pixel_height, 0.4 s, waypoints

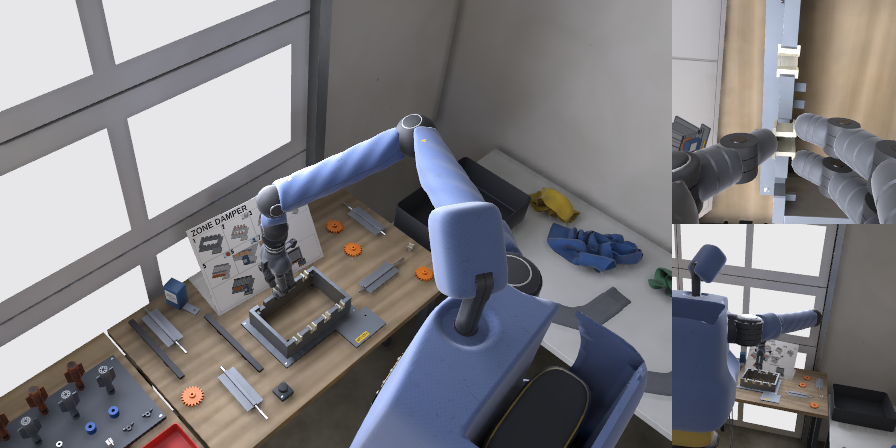R -97 1624 1283, 1 100 0, 70 -1 -71, 11, tips 0 -17 176, 15 17 177, -15 17 177. Base. Camera 1736, 4 72 69, 100 -5 0

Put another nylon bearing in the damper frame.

R275287105502503504489t500510496i500493498m500493498 B500500500
